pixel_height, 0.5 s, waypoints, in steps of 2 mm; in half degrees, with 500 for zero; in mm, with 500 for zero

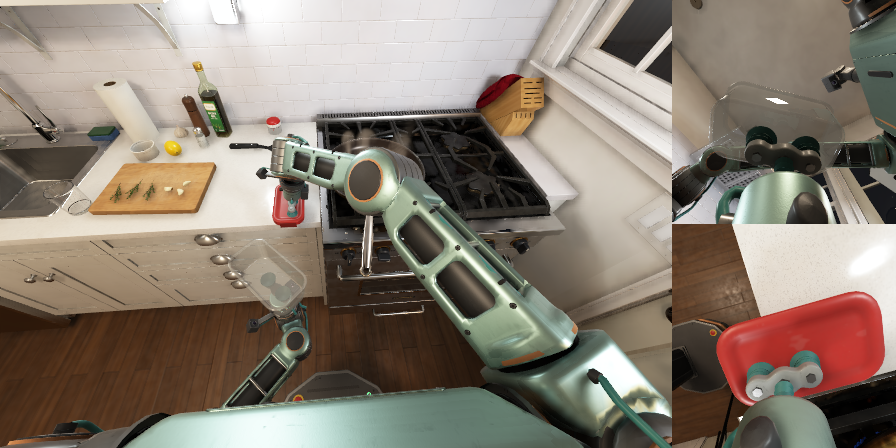R -139 582 513, -15 99 6, -5 -7 100, 0. L -128 487 210, 0 -100 0, 76 0 -66, 0. Camera 1552, 0 79 61, 100 0 0

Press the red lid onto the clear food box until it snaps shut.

R288195521500485504500 L274285533500500500500
